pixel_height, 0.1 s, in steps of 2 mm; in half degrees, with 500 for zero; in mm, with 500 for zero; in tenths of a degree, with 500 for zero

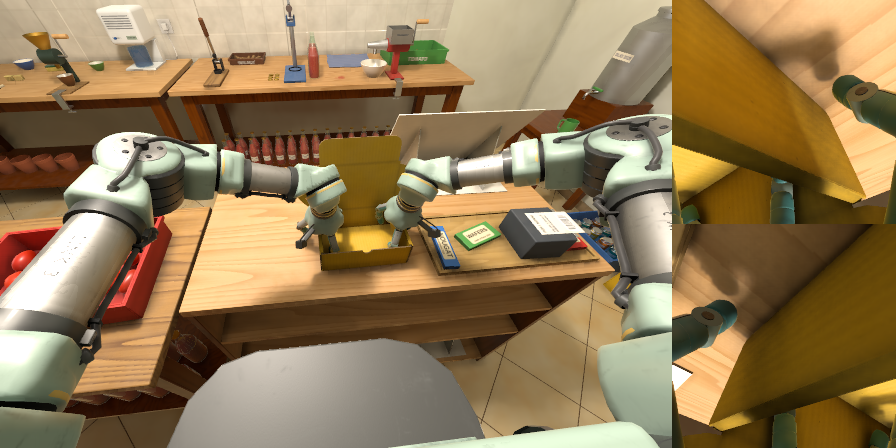R 164 539 481, -3 96 29, -96 5 -27, 72, tips 0 -44 146, 40 23 141, -36 22 147. L -31 538 460, -2 96 29, -100 -4 7, 72, tips 0 45 146, 37 -22 143, -37 -24 146. Base. Camera 1414, 0 73 68, 100 0 0

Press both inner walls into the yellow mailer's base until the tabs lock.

R392231433500500500518t500500500i521511505m496501500 L324236433501499501529t500500500i529486502m489500500 B500500500
